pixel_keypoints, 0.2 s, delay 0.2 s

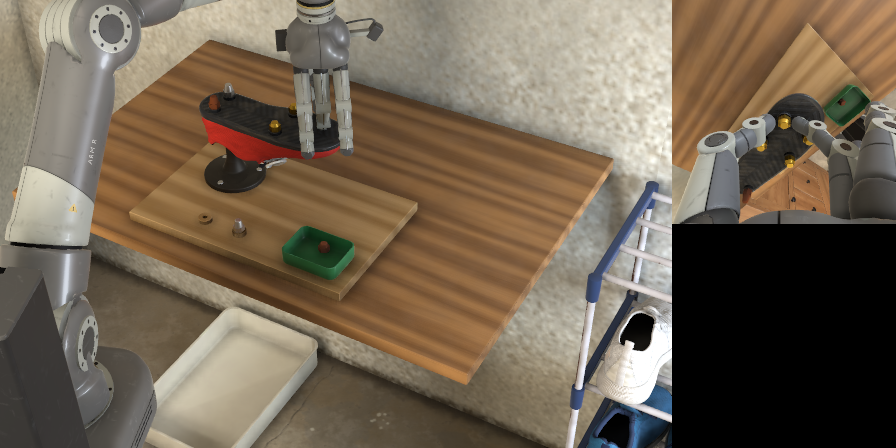R -24 -184 1821, 3 77 64, 9 63 -77, 22, tips 0 -24 176, 30 110 168, 0 21 178, -30 110 169. Camera 1211, -3 -77 -64

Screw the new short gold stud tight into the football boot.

R482233500474323497497337502t500499500i500513489m500501501r500514489
